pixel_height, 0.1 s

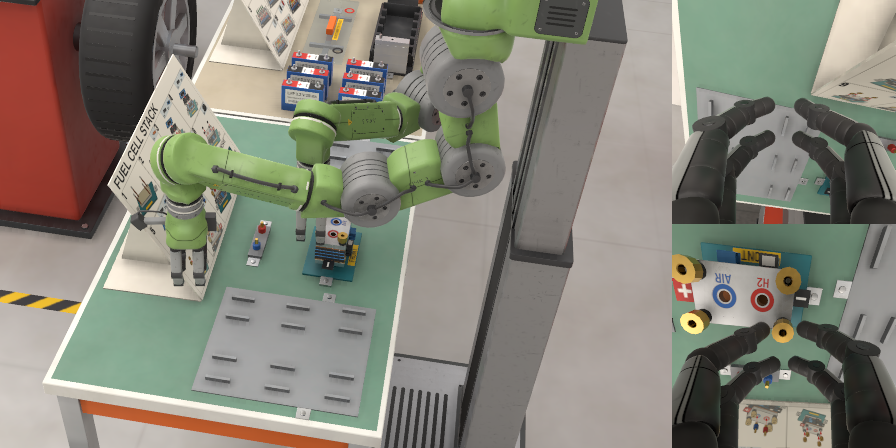R 12 1204 1296, 1 100 0, -3 0 -100, 24, tips 18 -20 147, 18 20 147, -18 11 144, -18 -12 144. L -197 1168 1141, 0 100 0, -5 0 100, 17, tips 18 17 147, 18 -16 147, -18 -16 147, -18 16 147. Base. Camera 1296, 3 67 74, 100 -5 0

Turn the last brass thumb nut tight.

R311233091499442500499t500501500i500500500m500507503r500494503 L190271128500500500501t500500500i500500500m500500500r500500500 B500500500
